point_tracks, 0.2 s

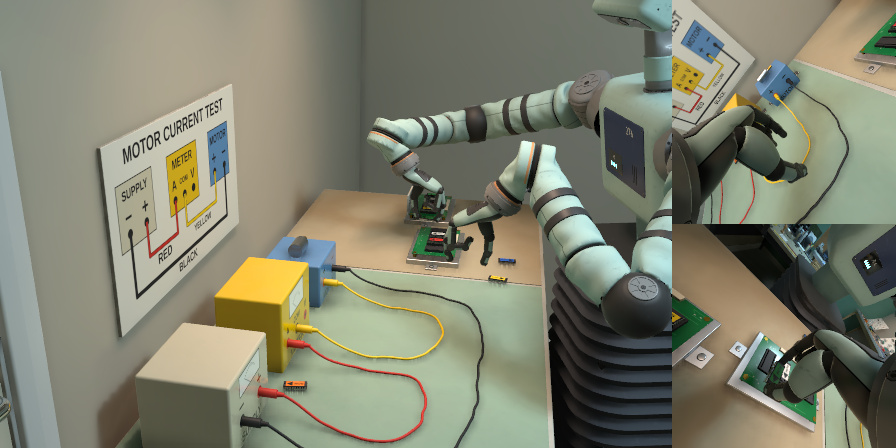R 206 -18 1663, 0 93 36, 92 14 -36, 20, tips 13 16 104, 13 60 105, 5 38 53. L 229 59 1293, 0 94 35, 97 9 -24, 30, tips 13 -10 105, 13 -69 105, 5 -37 63. Base. Camera 638, 0 -93 -36
0: (429.4, 163.6, 1.621)
1: (418.2, 213.9, 1.671)
2: (435.6, 216.3, 1.656)
3: (0.013, 0.016, 0.104)
4: (0.013, 0.060, 0.105)
5: (0.005, 0.038, 0.053)
10: (470.4, 191.4, 1.251)
11: (480.3, 258.2, 1.287)
12: (451.6, 255.2, 1.299)
13: (0.013, -0.010, 0.105)
14: (0.013, -0.069, 0.105)
15: (0.005, -0.037, 0.063)
base: (0.000, 0.000, 0.000)

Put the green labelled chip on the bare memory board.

0: (438.0, 166.9, 1.623)
1: (429.8, 217.7, 1.669)
2: (440.8, 218.7, 1.663)
3: (0.014, 0.025, 0.103)
4: (0.014, 0.052, 0.104)
10: (470.4, 191.3, 1.251)
11: (480.4, 258.2, 1.287)
12: (451.5, 255.2, 1.299)
14: (0.013, -0.068, 0.105)
